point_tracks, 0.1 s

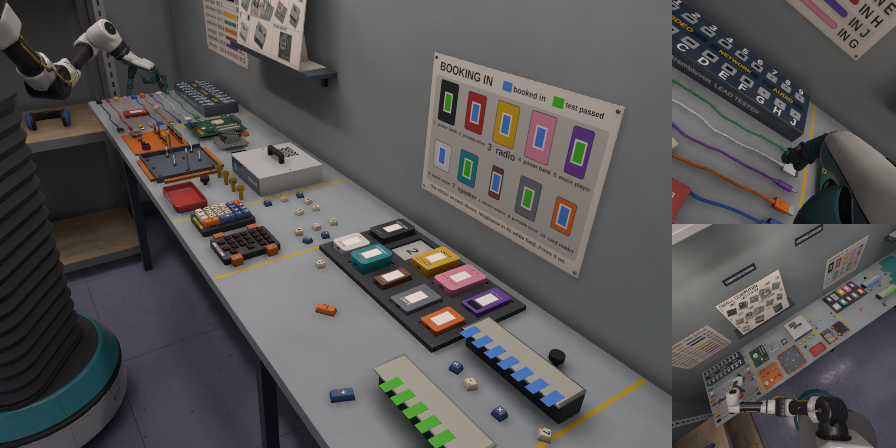R -652 -461 1873, -1 87 49, 90 -21 37, 96, tips 15 -11 123, 23 102 125, 6 105 126, -10 40 66, -21 39 60. Base. Camera 634, 1 -87 -49
0: (139.5, 53.1, 1.814)
1: (127.8, 90.8, 1.852)
2: (162.7, 87.0, 1.895)
3: (0.015, -0.011, 0.123)
4: (0.023, 0.102, 0.125)
5: (0.006, 0.105, 0.126)
6: (-0.010, 0.040, 0.066)
7: (-0.021, 0.039, 0.060)
base: (0.000, 0.000, 0.000)

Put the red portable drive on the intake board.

0: (139.5, 53.1, 1.814)
1: (127.7, 90.8, 1.851)
2: (162.6, 87.0, 1.895)
3: (0.015, -0.010, 0.124)
4: (0.023, 0.104, 0.125)
base: (0.014, 0.028, 0.028)
